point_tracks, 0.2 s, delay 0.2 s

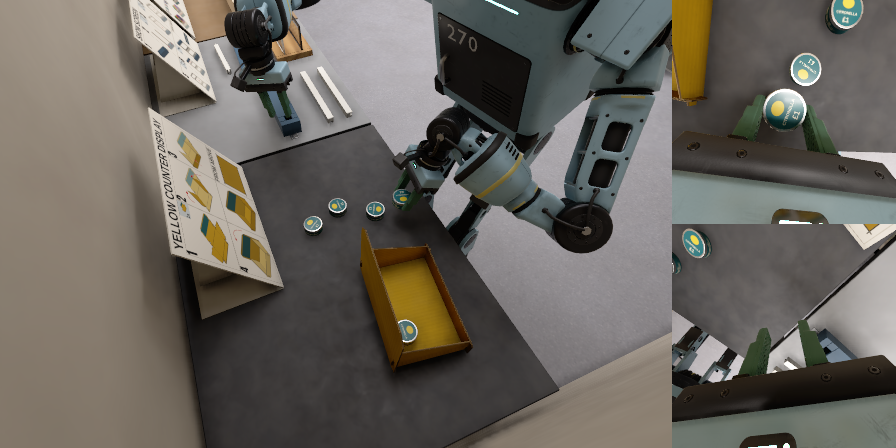R -145 -288 925, 21 60 77, -94 -9 33, 35. L 164 -64 878, -29 61 74, -23 -79 56, 46. Base. Camera 1551, -4 -57 -82
0: (261.2, 66.9, 0.833)
1: (288.3, 110.5, 0.916)
2: (269.0, 110.8, 0.935)
10: (426.1, 160.4, 0.790)
11: (398.0, 186.8, 0.897)
12: (407.2, 207.3, 0.859)
base: (0.000, 0.000, 0.000)

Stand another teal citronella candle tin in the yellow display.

0: (261.3, 67.0, 0.833)
1: (288.3, 110.5, 0.917)
2: (269.1, 110.8, 0.935)
10: (445.6, 192.5, 0.695)
11: (412.1, 219.0, 0.800)
12: (421.8, 240.7, 0.767)
